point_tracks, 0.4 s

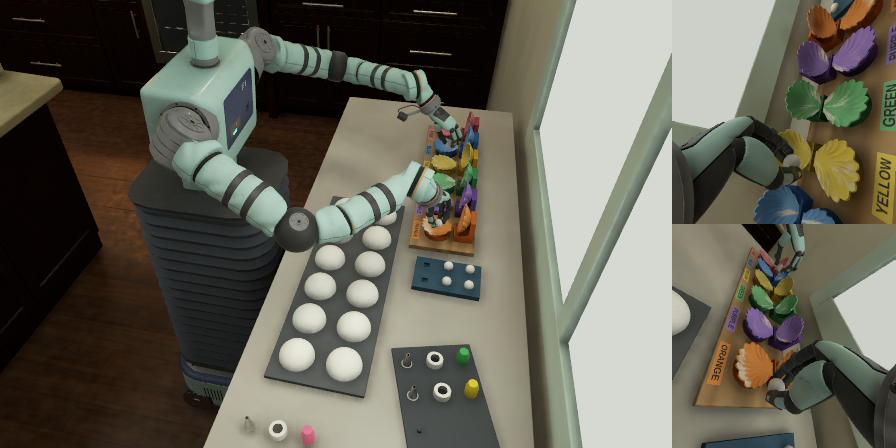R 253 -8 1303, 11 78 62, 71 -50 50, 15, tips 13 24 104, 18 53 105, 3 52 105. L 334 -240 1542, 29 61 74, -73 -36 58, 15, tips 12 -24 104, 17 -53 105, 4 -52 106. Base. Camera 1811, -1 -75 -66
0: (437.1, 179.8, 1.229)
1: (432.3, 223.2, 1.294)
2: (441.0, 216.2, 1.312)
3: (0.013, 0.024, 0.104)
4: (0.018, 0.053, 0.105)
5: (0.003, 0.052, 0.105)
10: (442.6, 110.3, 1.453)
11: (443.1, 140.0, 1.552)
12: (453.4, 143.2, 1.531)
13: (0.012, -0.024, 0.104)
14: (0.017, -0.053, 0.105)
15: (0.004, -0.052, 0.106)
base: (0.000, 0.000, 0.000)

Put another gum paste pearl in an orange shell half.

0: (439.3, 179.0, 1.281)
1: (435.3, 219.2, 1.351)
2: (441.4, 216.1, 1.358)
3: (0.013, 0.030, 0.103)
4: (0.017, 0.051, 0.104)
5: (0.003, 0.049, 0.105)
10: (440.0, 112.5, 1.545)
11: (444.0, 138.9, 1.643)
12: (450.0, 140.2, 1.632)
13: (0.013, -0.027, 0.104)
14: (0.017, -0.051, 0.105)
15: (0.004, -0.050, 0.105)
